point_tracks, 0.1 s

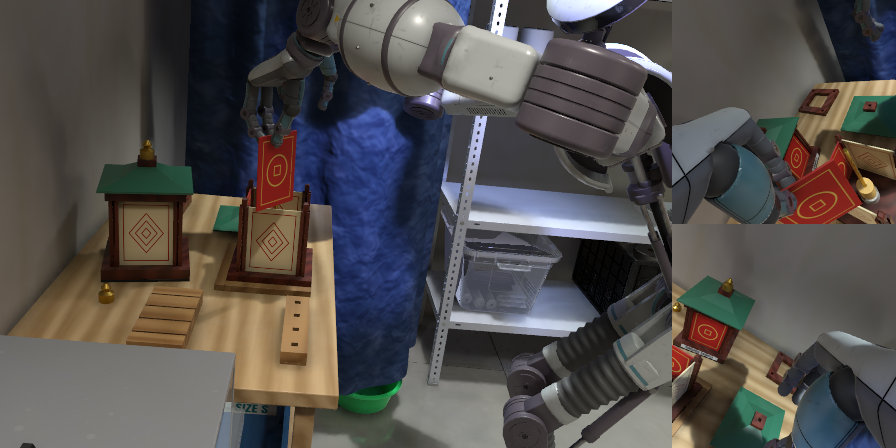R -69 -284 1512, -9 93 36, -100 -8 -5, 55, tips 21 20 153, 30 96 155, 6 96 155. L -117 -160 1193, -12 92 36, 81 31 -51, 0, tips 22 -47 152, 30 -66 154, 6 -66 154. Base. Camera 1410, 10 -93 -35
0: (309.3, 45.7, 1.470)
1: (321.4, 100.8, 1.514)
2: (288.8, 97.8, 1.511)
3: (0.021, 0.020, 0.153)
4: (0.030, 0.096, 0.155)
5: (0.006, 0.096, 0.155)
10: (276.5, 67.4, 1.149)
11: (274.7, 135.7, 1.188)
12: (266.4, 133.0, 1.198)
13: (0.022, -0.047, 0.152)
14: (0.030, -0.066, 0.154)
15: (0.006, -0.066, 0.154)
base: (0.000, 0.000, 0.000)

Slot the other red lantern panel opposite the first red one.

0: (309.4, 45.7, 1.470)
1: (321.4, 100.8, 1.515)
2: (288.8, 97.8, 1.511)
3: (0.022, 0.021, 0.153)
10: (289.4, 56.4, 1.169)
11: (287.6, 123.7, 1.209)
12: (278.2, 121.5, 1.216)
13: (0.023, -0.056, 0.150)
14: (0.030, -0.060, 0.152)
15: (0.006, -0.063, 0.153)
